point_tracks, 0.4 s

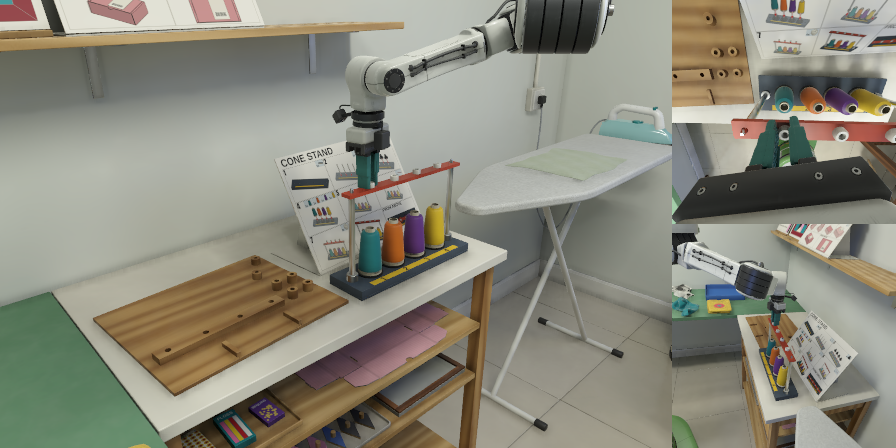R 69 -93 1158, 2 93 37, 61 -31 73, 18. Base. Camera 1396, -2 -93 -38
0: (366.8, 125.5, 1.113)
1: (361.8, 182.4, 1.144)
2: (371.5, 178.1, 1.172)
base: (0.000, 0.000, 0.000)

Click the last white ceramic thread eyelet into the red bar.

0: (367.2, 125.1, 1.113)
1: (360.6, 182.7, 1.140)
2: (373.4, 177.0, 1.176)
